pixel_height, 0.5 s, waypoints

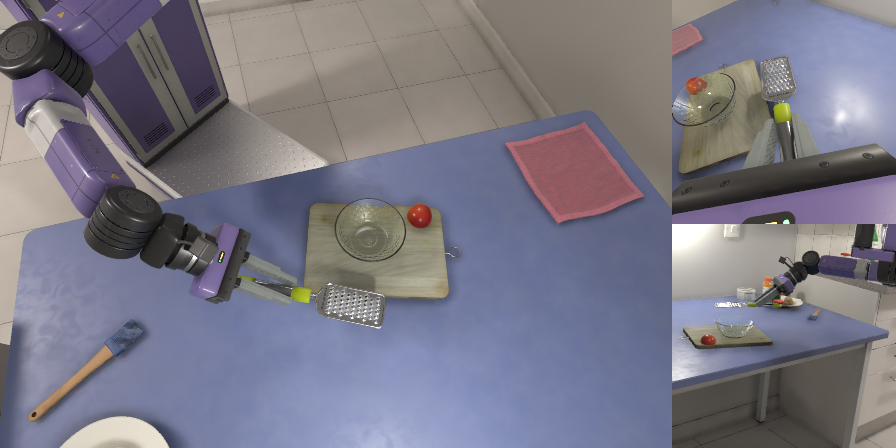R -81 605 191, 75 64 -15, -19 -1 -98, 24. Camera 704, 1 89 46, 100 -1 0

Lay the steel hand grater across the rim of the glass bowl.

R314228114501512499476
